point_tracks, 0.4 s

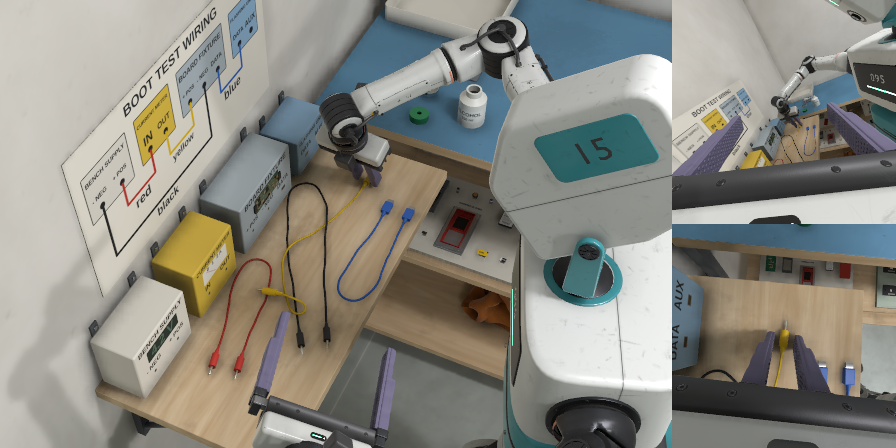R 60 -94 1942, 20 36 91, 87 36 -34, 29. L -1 147 1231, 17 -70 70, 94 34 11, 128. Camera 1427, -1 -66 -75
0: (354.6, 148.5, 1.833)
1: (355.0, 170.2, 1.950)
2: (377.1, 179.0, 1.934)
10: (316.3, 422.8, 1.147)
11: (390.0, 361.0, 1.239)
12: (278.1, 322.1, 1.223)

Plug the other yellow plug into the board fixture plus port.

0: (355.1, 150.5, 1.838)
1: (361.6, 174.7, 1.951)
2: (370.7, 178.3, 1.944)
10: (316.5, 422.9, 1.148)
11: (390.2, 361.0, 1.239)
12: (278.3, 322.1, 1.223)
